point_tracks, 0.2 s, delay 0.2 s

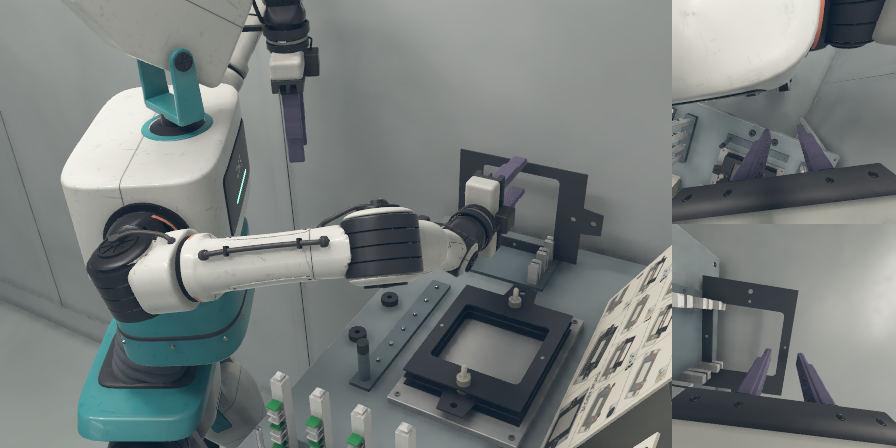R 307 -79 1321, 53 -46 71, -5 -86 -51, 46. L -62 -126 1250, 6 84 54, 2 -54 84, 48. Base. Camera 828, -6 -84 -53
0: (488.0, 208.1, 1.235)
1: (514.4, 193.8, 1.338)
2: (517.0, 159.4, 1.304)
10: (289.8, 74.6, 1.186)
11: (298.1, 135.6, 1.279)
12: (295.4, 154.8, 1.222)
base: (0.000, 0.000, 0.000)

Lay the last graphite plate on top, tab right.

0: (491.0, 204.3, 1.244)
1: (516.9, 190.5, 1.346)
2: (519.7, 156.2, 1.312)
